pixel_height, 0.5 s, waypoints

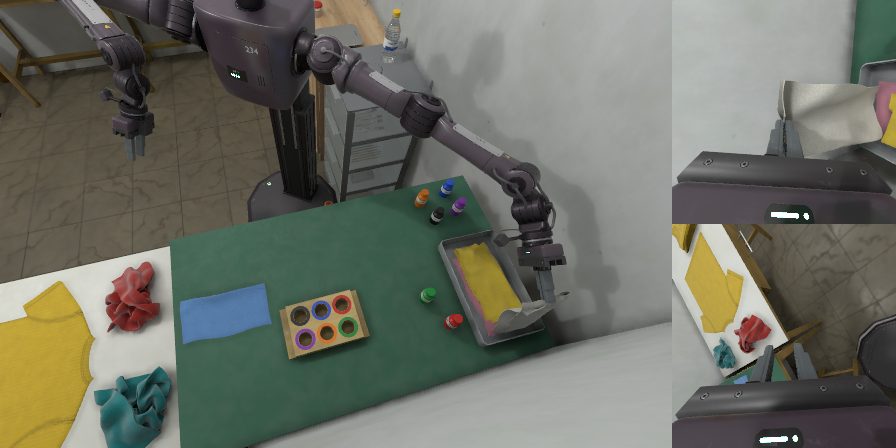R -571 795 642, -26 87 -43, 20 48 85, 28. L 518 743 206, 14 36 -92, 5 93 37, 2. Base. Camera 996, 3 89 46, 100 -3 0

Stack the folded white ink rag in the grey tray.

R135153200499501500500 L538293241505500502498 B500500500
